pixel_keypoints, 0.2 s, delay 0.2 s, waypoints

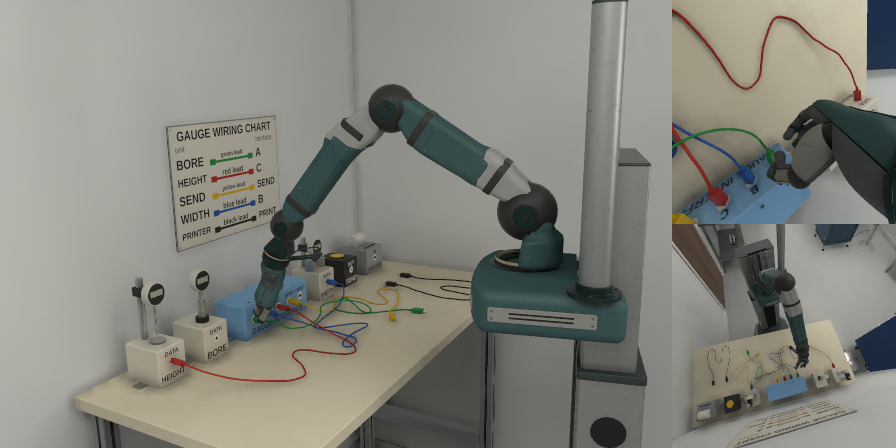R -164 207 1581, -13 55 83, -36 75 -55, 12, tips 17 28 107, 18 66 108, 6 44 74. Base. Camera 626, -3 -98 -22

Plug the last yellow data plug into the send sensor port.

R442584489443610491436630488t501500500i500500500m500500500 B500500500
